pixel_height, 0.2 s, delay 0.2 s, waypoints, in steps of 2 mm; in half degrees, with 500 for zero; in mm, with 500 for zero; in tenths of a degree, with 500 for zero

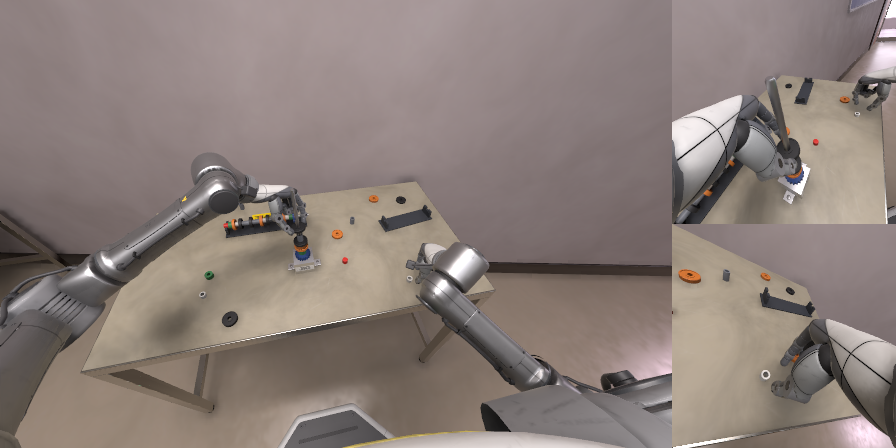R 239 594 380, -9 100 2, 25 0 97, 16, tips 15 28 134, 16 73 135, 7 47 80, -11 43 71. L -104 457 441, 35 91 -23, -55 0 -84, 20, tips 14 -26 134, 17 -75 135, 7 -49 68, -11 -47 60. Base. Camera 1403, 0 72 70, 100 0 0

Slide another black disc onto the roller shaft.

R417272404500499500499t500501500i500500500m500500500r500500500 L297228465500500500502t500501500i500499500m500500500r500500500 B500501500
